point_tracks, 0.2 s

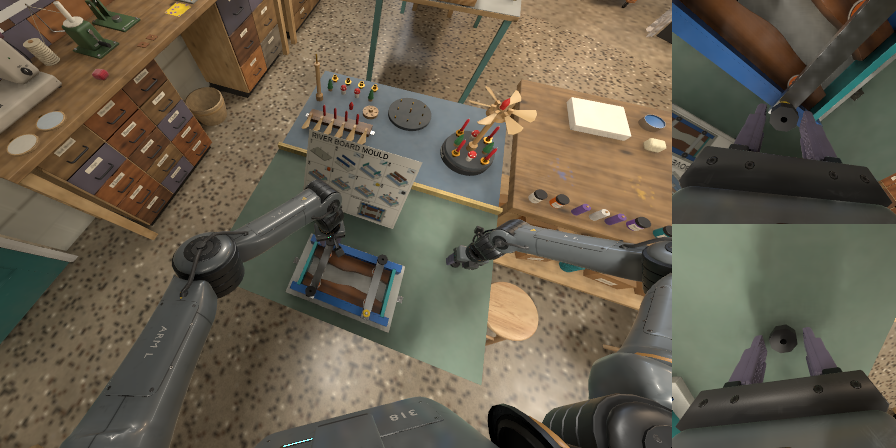R 469 149 870, 0 40 92, 99 16 -7, 50. L -21 59 820, 0 39 92, -98 16 -7, 46. Base. Head -12 67. Camera 1706, 0 -39 -92
0: (473.3, 252.8, 0.760)
1: (446.5, 259.7, 0.872)
2: (465.1, 262.8, 0.868)
10: (328.4, 226.8, 0.709)
11: (320.4, 240.6, 0.817)
12: (338.3, 237.6, 0.822)
base: (0.000, 0.000, 0.000)
head: (-0.202, 1.170)

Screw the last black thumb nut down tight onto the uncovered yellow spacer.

0: (472.2, 253.5, 0.766)
1: (445.7, 260.2, 0.879)
2: (464.1, 263.2, 0.874)
10: (328.4, 227.2, 0.713)
11: (320.4, 240.9, 0.821)
12: (338.2, 237.9, 0.825)
